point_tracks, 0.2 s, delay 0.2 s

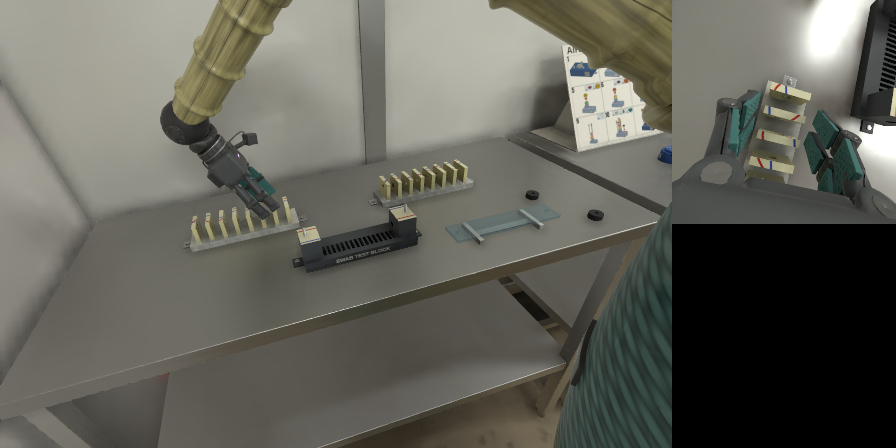R -163 -55 779, 55 61 57, 26 53 -81, 66. Base. Camera 457, -10 -82 -57
0: (226.6, 162.3, 0.710)
1: (262.9, 191.0, 0.814)
2: (266.2, 208.4, 0.744)
base: (0.000, 0.000, 0.000)

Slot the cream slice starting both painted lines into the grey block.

0: (226.6, 162.3, 0.711)
1: (263.6, 194.8, 0.798)
2: (265.3, 204.1, 0.761)
